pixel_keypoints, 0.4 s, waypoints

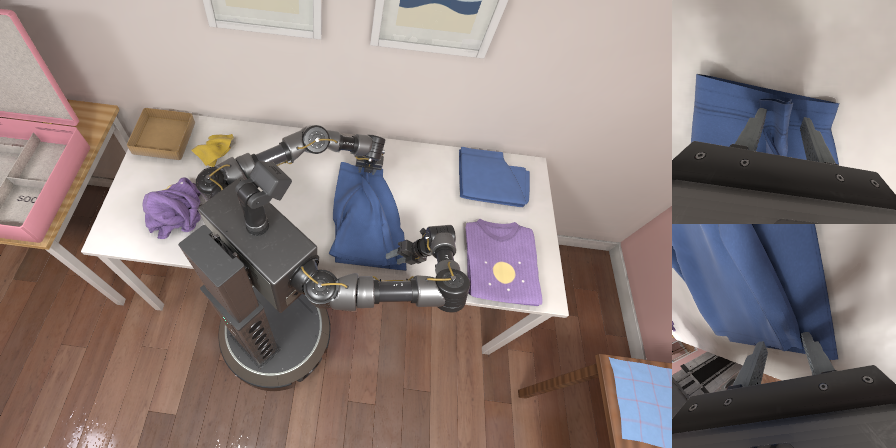R 228 135 1659, -60 32 74, 79 39 47, 50. L 136 -234 1866, -5 29 96, 99 15 0, 49. Base. Camera 2344, 4 -48 -88

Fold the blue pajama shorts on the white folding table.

R579536497550544497563554498 L533400499538421499521416499 B500500500
